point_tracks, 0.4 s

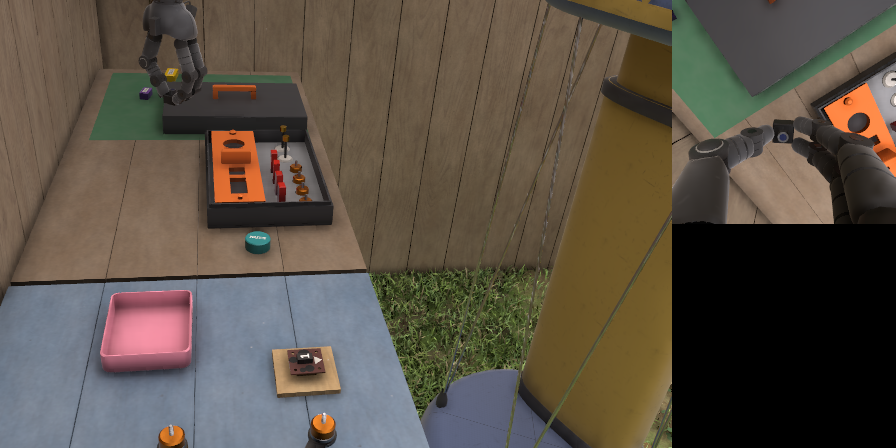R -330 -271 1330, -8 85 53, 90 29 -34, 24, tips 0 -25 176, 15 21 178, -15 21 178. Base. Camera 1412, 7 -85 -52
0: (168.7, 29.7, 1.267)
1: (163.4, 86.8, 1.338)
2: (180.9, 91.5, 1.323)
3: (0.000, -0.025, 0.176)
4: (0.015, 0.021, 0.178)
5: (-0.015, 0.021, 0.178)
base: (0.000, 0.000, 0.000)

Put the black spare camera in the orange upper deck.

0: (198.4, 46.0, 1.193)
1: (194.0, 107.3, 1.257)
2: (208.4, 109.0, 1.255)
3: (0.000, -0.017, 0.174)
4: (0.015, 0.016, 0.176)
5: (-0.015, 0.016, 0.177)
